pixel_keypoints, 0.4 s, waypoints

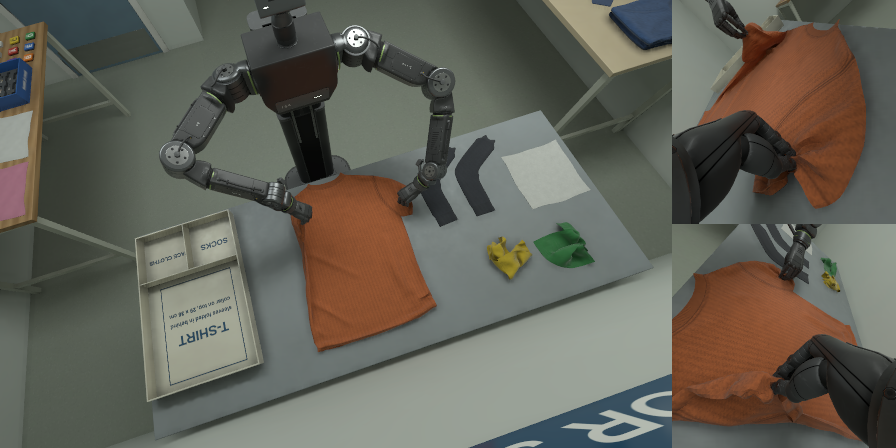R -125 -33 1160, -11 33 94, 99 15 7, 0, tips 12 31 105, 18 42 106, 4 42 106, -11 38 102, -23 39 92. L 282 -103 1274, 7 35 94, 90 -43 10, 0, tips 12 -31 105, 18 -43 106, 3 -42 105, -11 -39 102, -23 -40 92. Base. Camera 1187, -7 -35 -93

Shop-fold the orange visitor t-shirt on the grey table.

R498471557489482552493484553t507544470i496474484m500487492r500500500l500500500 L570442502t508457470i497526485m501513493r500500500l500500500 B500500500
